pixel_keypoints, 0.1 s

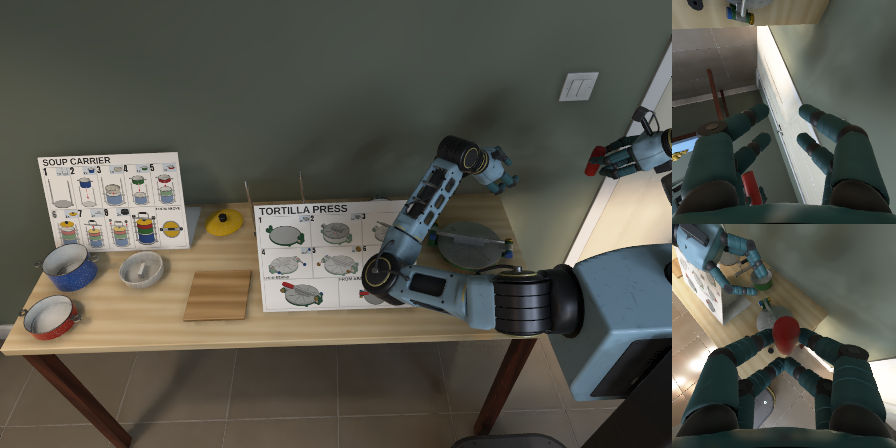R 591 -134 1033, -50 17 85, 68 -53 50, 19, tips 18 -15 130, 19 20 130, -19 5 130, -19 -4 130. L 415 -124 1150, 70 12 70, -24 -89 39, 30, tips 18 23 131, 19 -23 131, -19 -23 131, -19 23 131. Base. Camera 1080, -4 -70 -71

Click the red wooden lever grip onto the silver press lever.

R818383499758413503762405496t500525488i501460473m500465471r500536471 L640409501660413499666435502i500500500m500500500 B500497496
